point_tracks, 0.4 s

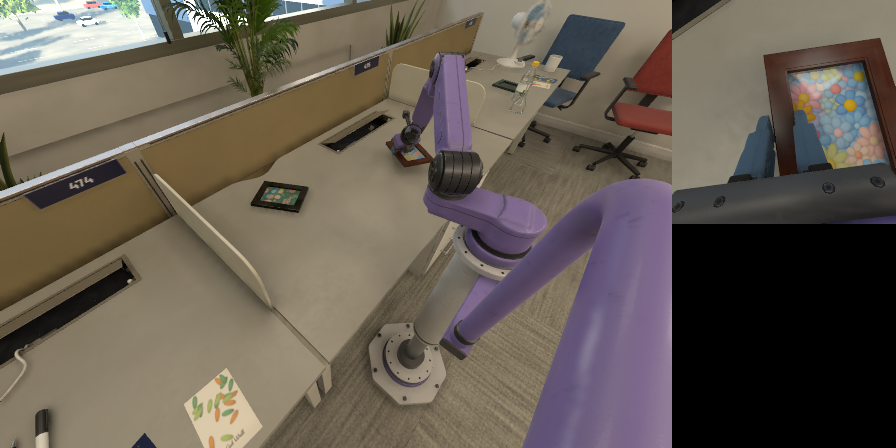R 262 -317 1089, -10 10 99, 95 -28 12, 24. Camera 674, 0 -67 -75
0: (407.0, 136.6, 0.970)
1: (391.6, 150.1, 1.086)
2: (401.0, 147.6, 1.092)

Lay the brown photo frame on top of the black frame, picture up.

0: (392.5, 137.5, 0.929)
1: (376.8, 151.7, 1.042)
2: (383.8, 149.0, 1.049)
